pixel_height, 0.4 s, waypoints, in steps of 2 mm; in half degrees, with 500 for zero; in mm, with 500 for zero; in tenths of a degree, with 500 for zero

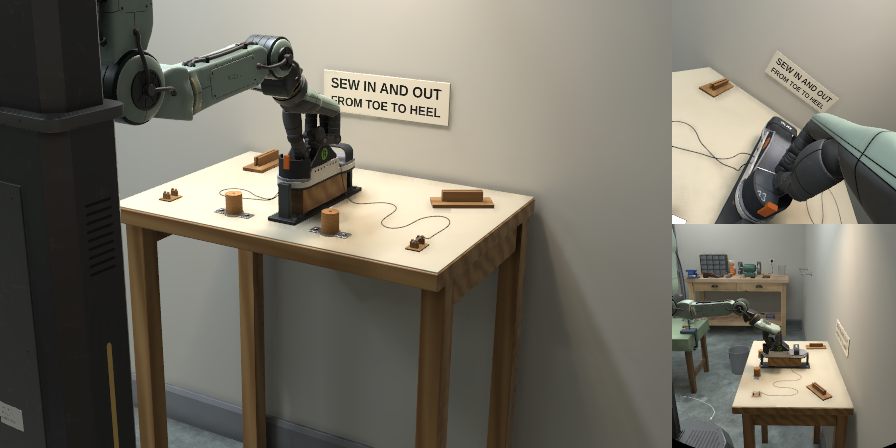R -45 473 1747, 6 99 11, 56 -12 82, 0, tips 19 44 149, 23 61 150, 8 53 87, -14 48 77. Base. Camera 1380, 0 33 95, 100 -1 0

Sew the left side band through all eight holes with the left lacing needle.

R307158455499500500501t500503500i499503500m500500500r500500501
